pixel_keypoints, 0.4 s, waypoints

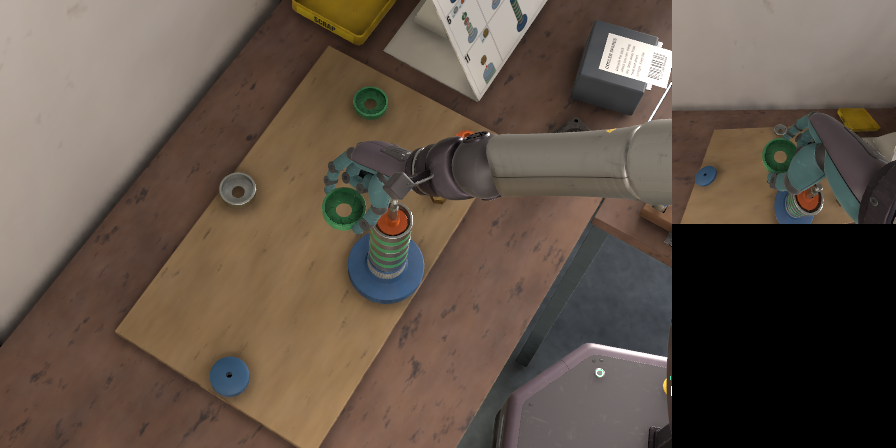R 12 -25 1355, -43 61 67, -56 -76 34, 36, tips 15 12 124, 15 80 125, 7 45 63, -10 43 56, -22 42 51. Camera 1500, 1 -42 -91

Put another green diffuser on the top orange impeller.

R604354502569463503552429500t501513499i501488499m500500500r500500500l501499501
